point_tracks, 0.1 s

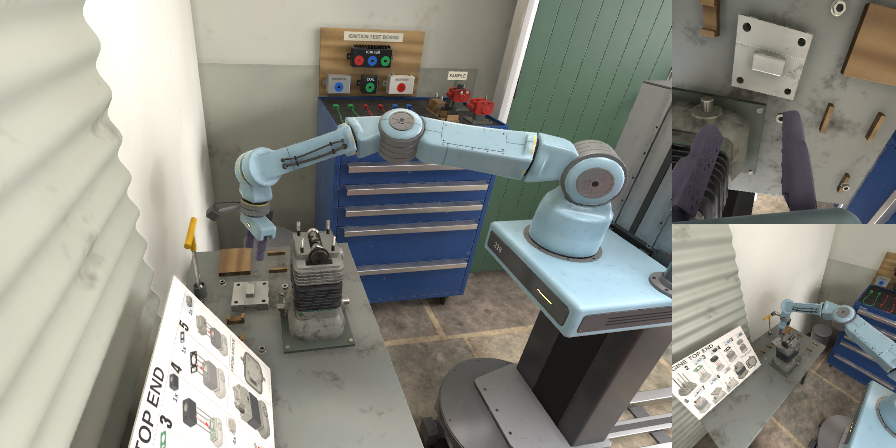R -206 48 954, -19 88 44, -56 -47 69, 48. Camera 691, 5 -86 -51
0: (254.3, 197.9, 0.901)
1: (255.4, 250.2, 0.931)
2: (243.9, 236.2, 0.977)

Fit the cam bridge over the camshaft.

0: (257.6, 209.9, 0.916)
1: (252.8, 260.9, 0.943)
2: (247.6, 245.1, 0.996)
